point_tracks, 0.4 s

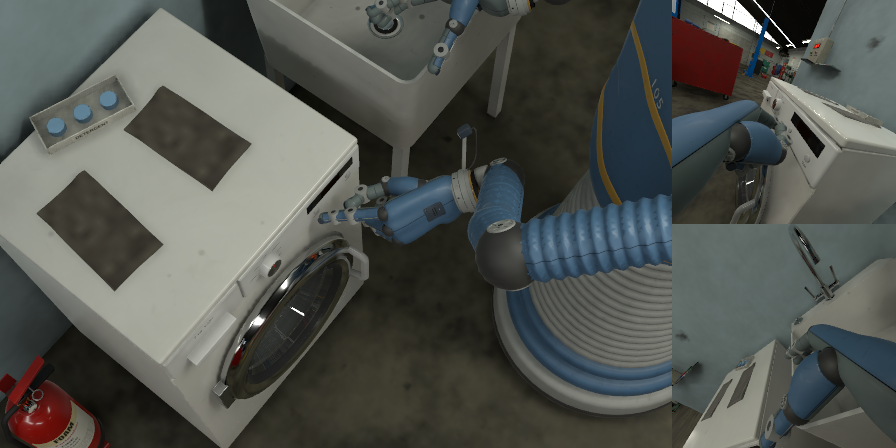R 142 -377 1941, -71 70 7, -62 -67 41, 154, tips 26 -17 196, 37 167 199, 7 168 200, -22 168 194. L 48 -57 2037, -69 -16 71, 60 -67 43, 0, tips 56 -123 152, 49 -169 198, 9 -64 103, -18 -60 95. Camera 2566, -5 -41 -91
0: (448.1, -7.2, 1.933)
1: (434.0, 61.5, 1.906)
2: (377.8, 10.6, 1.977)
3: (0.026, -0.017, 0.196)
4: (0.037, 0.167, 0.199)
5: (0.007, 0.168, 0.200)
6: (-0.022, 0.168, 0.194)
10: (399.4, 204.6, 1.952)
11: (360.4, 193.1, 2.041)
12: (354.8, 199.4, 2.032)
13: (0.056, -0.123, 0.152)
14: (0.049, -0.169, 0.198)
15: (0.009, -0.064, 0.103)
16: (-0.018, -0.060, 0.095)

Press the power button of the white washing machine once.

10: (394.6, 201.1, 1.955)
11: (355.9, 189.9, 2.044)
12: (350.3, 196.1, 2.035)
13: (0.056, -0.124, 0.151)
14: (0.050, -0.175, 0.194)
